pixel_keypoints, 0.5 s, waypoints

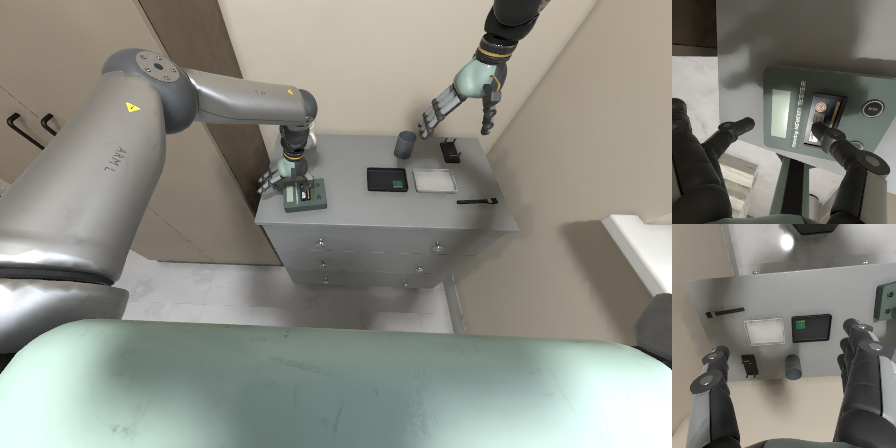R 288 -232 541, 0 52 85, -100 -3 2, 126, tips 0 -75 145, 23 74 147, 0 74 147, -23 74 147. L -153 -121 775, -20 53 82, 97 -1 24, 65, tips 0 41 141, 23 -102 129, 0 -41 142, -23 -102 129. Camera 652, 0 -52 -85

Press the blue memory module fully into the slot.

R644274502648357502587354502 L456407501468447502441446498t500502500i500500500m500501499r500500501
